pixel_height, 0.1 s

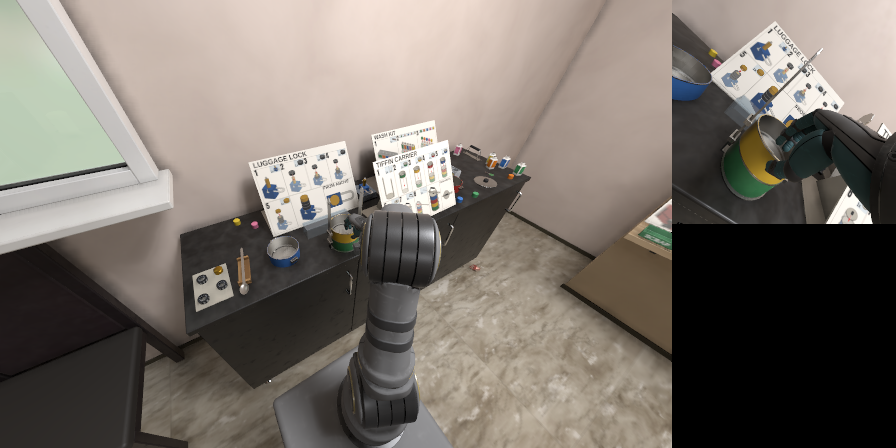R 50 545 563, -19 93 31, -41 -36 84, 24, tips 12 21 104, 18 57 105, 4 58 105. Base. Head -30 42. Camera 654, 0 67 74, 100 0 0

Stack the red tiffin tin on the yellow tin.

R353228140500500500501t500499500i500500500m500500500 B500500500
